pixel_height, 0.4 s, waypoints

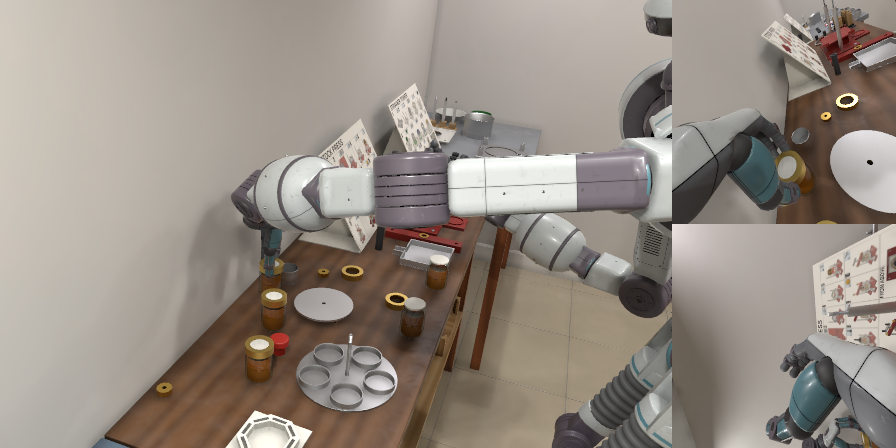R 346 561 1642, -46 -70 -55, -76 -1 64, 80, tips 21 8 153, 34 109 154, 9 108 154. L -107 753 1331, 1 100 0, 4 0 -100, 49, tips 24 -21 153, 34 -93 154, 9 -89 154. Base. Camera 862, 3 43 90, 100 -7 0

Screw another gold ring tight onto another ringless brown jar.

R448153301500500500499t500500500i500501500m500500500 L268261107500499501485t503464491i497521495m500514495 B500500500
